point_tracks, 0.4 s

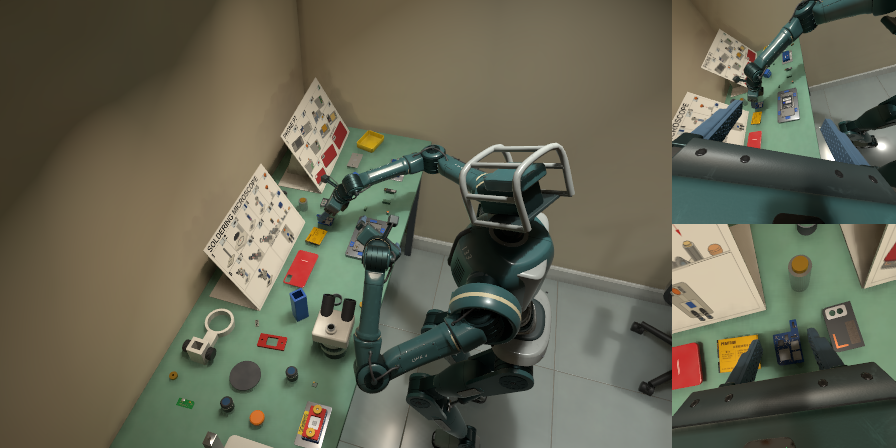R -44 -45 1926, -49 44 75, 34 -70 63, 64. L 122 26 1430, 11 -28 95, 77 63 9, 110. Base. Camera 1451, -3 -67 -74
0: (339.0, 195.8, 1.835)
1: (319.5, 218.8, 1.899)
2: (327.2, 203.7, 1.952)
10: (376.9, 245.9, 1.316)
11: (396.0, 246.9, 1.436)
12: (360.8, 217.7, 1.425)
base: (0.000, 0.000, 0.000)

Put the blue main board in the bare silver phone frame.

0: (339.7, 200.9, 1.853)
1: (320.3, 223.4, 1.918)
2: (328.2, 208.3, 1.971)
10: (376.9, 245.9, 1.316)
11: (395.9, 246.9, 1.437)
12: (360.8, 217.7, 1.425)
